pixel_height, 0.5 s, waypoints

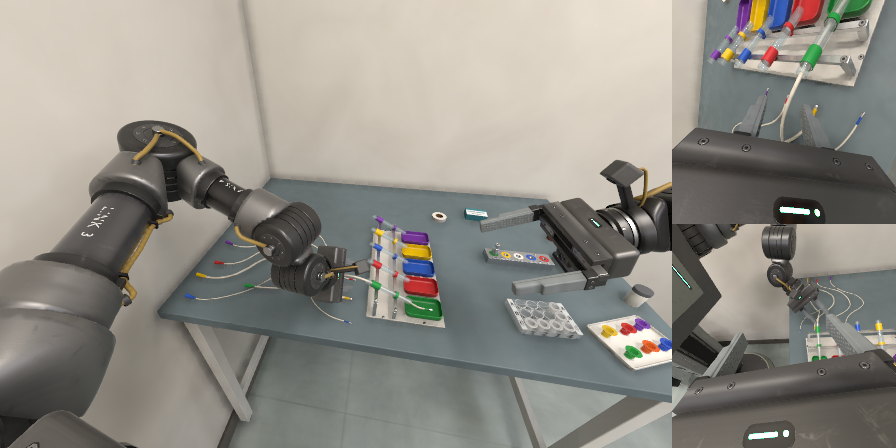R 247 258 286, -92 37 9, 6 -10 99, 110. L 29 464 434, 44 67 60, -10 70 -71, 46. Camera 544, 0 58 81, 100 0 0

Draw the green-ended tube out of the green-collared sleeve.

R503251286 L347275078500500500454
